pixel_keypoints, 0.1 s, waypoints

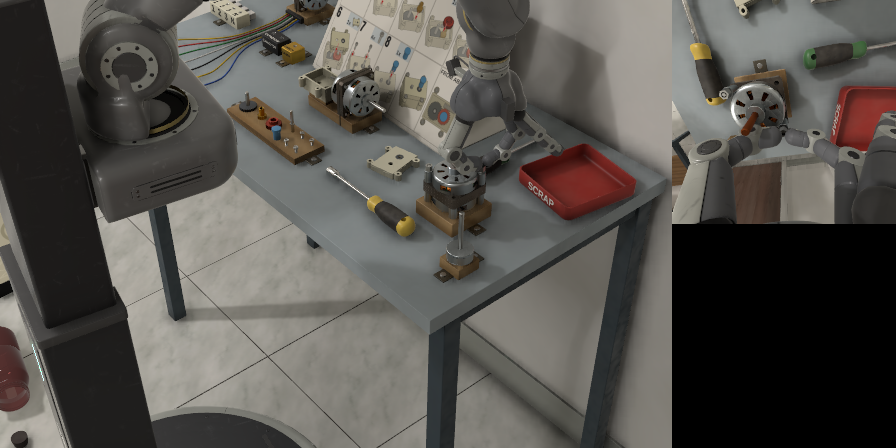R 236 -95 1614, 4 78 62, 90 -30 32, 3, tips 0 -15 159, 30 123 159, 0 12 160, -30 122 160. Camera 1046, -4 -78 -62

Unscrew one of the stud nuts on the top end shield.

R648317501641416500647408502t500503497i500499501m500495497r500499500
